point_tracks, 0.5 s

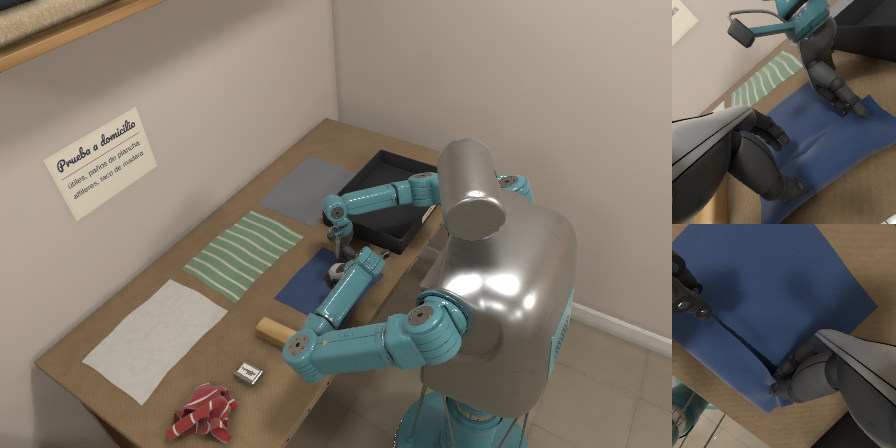R 83 141 1581, 72 69 2, -43 42 80, 0, tips 15 40 125, 21 51 126, 5 49 126. L 30 192 1474, 14 68 72, 83 32 -46, 55, tips 15 -12 124, 21 -82 125, 4 -82 125. Base. Camera 2006, -6 -73 -68
0: (333.9, 241.2, 1.579)
1: (362.9, 266.5, 1.573)
2: (359.9, 268.7, 1.589)
3: (0.015, 0.040, 0.125)
4: (0.021, 0.051, 0.126)
5: (0.005, 0.049, 0.126)
10: (339.7, 262.7, 1.387)
11: (356.0, 293.1, 1.456)
12: (334.6, 283.5, 1.491)
13: (0.015, -0.012, 0.124)
14: (0.021, -0.082, 0.125)
15: (0.004, -0.082, 0.125)
base: (0.000, 0.000, 0.000)

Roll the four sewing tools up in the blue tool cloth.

0: (333.9, 241.2, 1.579)
1: (362.8, 266.5, 1.573)
2: (359.9, 268.7, 1.589)
3: (0.016, 0.057, 0.119)
4: (0.020, 0.039, 0.121)
5: (0.005, 0.043, 0.123)
10: (351.3, 264.9, 1.385)
11: (363.9, 292.9, 1.465)
12: (341.7, 281.3, 1.494)
13: (0.016, -0.012, 0.124)
14: (0.021, -0.083, 0.125)
